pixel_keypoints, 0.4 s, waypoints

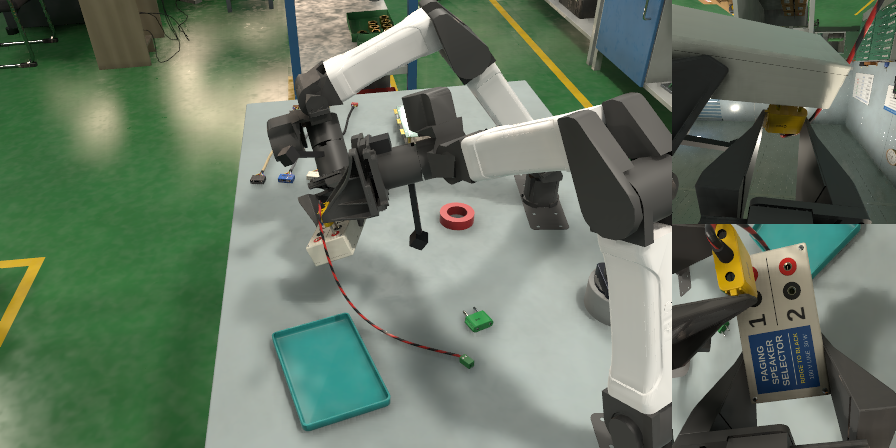R 7 3 997, 26 95 -15, -88 30 38, 65. L -7 -18 926, -96 23 19, -8 42 -90, 37. Camera 701, -6 -81 -59

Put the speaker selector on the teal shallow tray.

R484397500524490502484512498 L573454502493490507496471497
